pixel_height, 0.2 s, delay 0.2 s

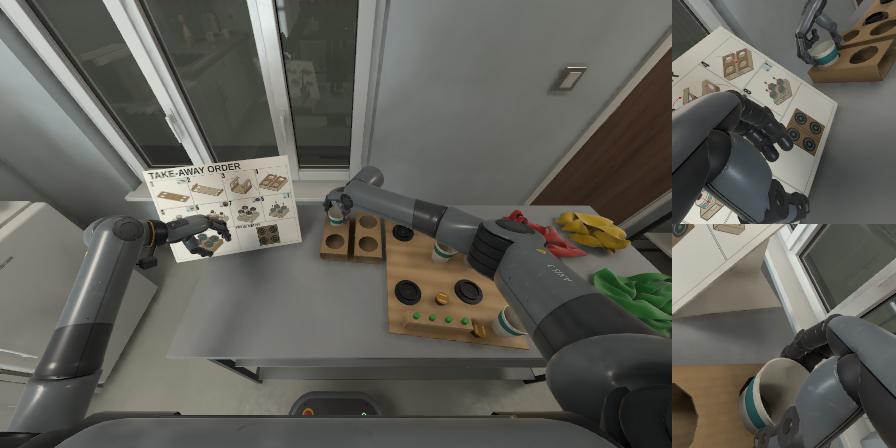R 4 586 561, 1 100 -1, -72 1 70, 57, tips 17 7 123, 27 81 125, 6 81 125, -13 41 63. L -341 520 380, 21 97 13, -60 23 -77, 44, tips 17 -17 124, 26 -77 124, 6 -77 124, -15 -77 121. Base. Head 0 49. Camera 654, 0 75 66, 100 0 0

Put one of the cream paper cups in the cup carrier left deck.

R336213069500500500504t500497500i500502500m500502500r500500499 L216243134500500500501t500500500i500501500m500501500r500500500 B500500500 E500500
